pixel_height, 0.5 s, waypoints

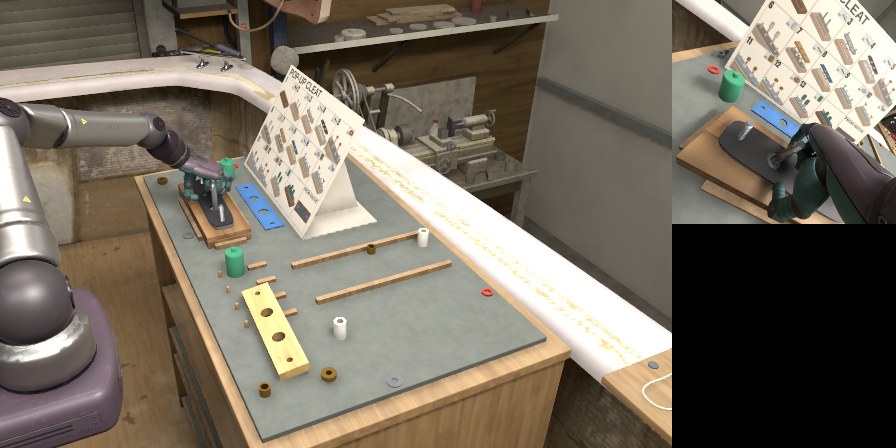R -302 743 1336, 1 100 3, 91 -2 41, 31, tips 16 16 108, 15 80 109, 7 45 63, -10 43 56, -22 42 51. Base. Camera 792, 0 52 85, 100 0 0

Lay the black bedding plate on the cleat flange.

R208198050500501501506t500496506i500504508m500500501r500499501l500500500 B500501500
